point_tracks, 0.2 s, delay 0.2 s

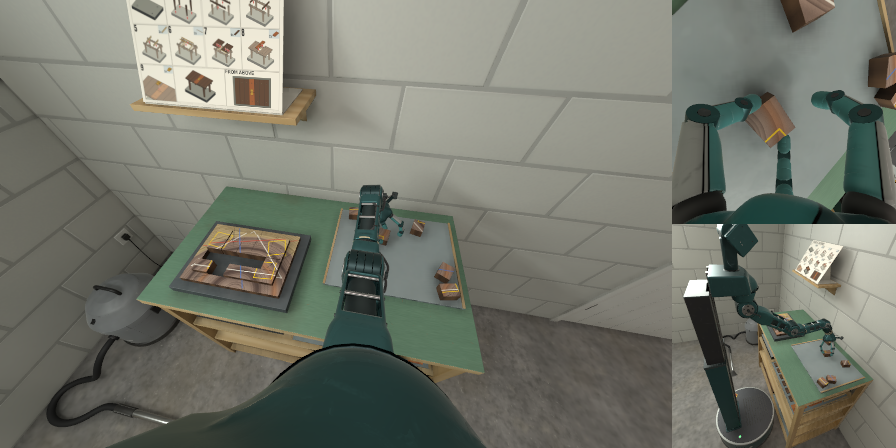R 199 36 866, 42 71 57, 9 59 -80, 66, tips 0 -39 152, 39 22 153, -34 20 152. Base. Camera 733, 0 -66 -76
0: (376.7, 209.4, 0.798)
1: (383.6, 225.8, 0.901)
2: (389.8, 239.6, 0.832)
3: (0.000, -0.039, 0.152)
4: (0.039, 0.022, 0.153)
5: (-0.034, 0.020, 0.152)
base: (0.000, 0.000, 0.000)

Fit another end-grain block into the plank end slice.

0: (376.6, 200.1, 0.766)
1: (384.2, 219.3, 0.862)
2: (389.7, 230.5, 0.806)
3: (0.000, -0.032, 0.151)
4: (0.039, 0.023, 0.153)
5: (-0.026, 0.015, 0.151)
